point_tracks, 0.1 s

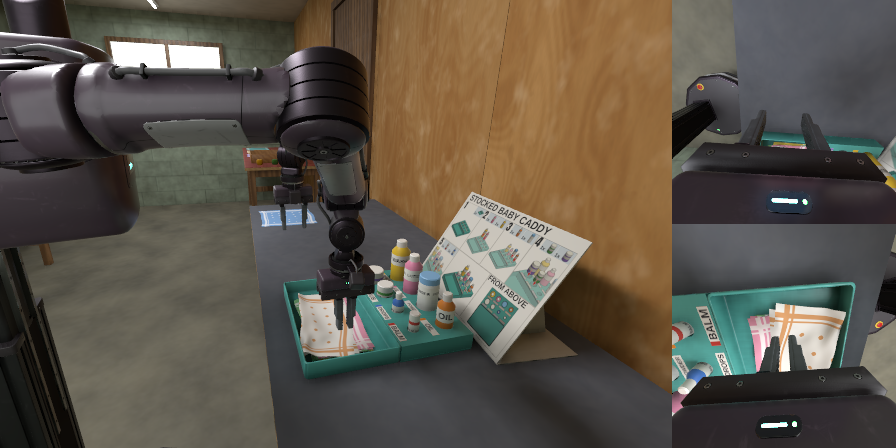R 18 208 718, -1 95 32, -96 8 -27, 12. L -127 2 1032, 0 95 32, 96 -9 27, 50. Base. Camera 493, 1 -95 -32
0: (344.7, 270.1, 0.679)
1: (350.7, 319.8, 0.722)
2: (336.3, 322.2, 0.714)
10: (291.8, 185.1, 0.993)
11: (304.6, 222.7, 1.041)
12: (281.7, 224.7, 1.022)
base: (0.000, 0.000, 0.000)

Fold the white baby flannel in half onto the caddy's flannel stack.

0: (345.8, 280.8, 0.683)
1: (351.8, 329.7, 0.726)
2: (337.4, 332.2, 0.717)
10: (291.7, 185.3, 0.994)
11: (304.5, 222.9, 1.042)
12: (281.7, 224.9, 1.023)
